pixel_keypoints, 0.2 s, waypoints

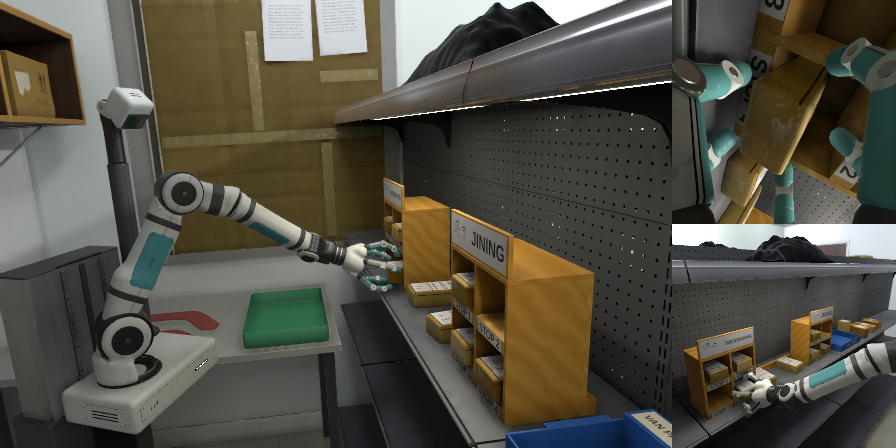R 163 137 1361, 95 28 17, 31 -64 -70, 92, tips 0 -53 146, 59 -19 146, 30 41 147, -34 47 146, -50 -16 146. Base. Camera 479, -6 -98 -21

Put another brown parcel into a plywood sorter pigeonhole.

R515551500546581498559552502t500501501i499501500m500501500r501499500l501500500
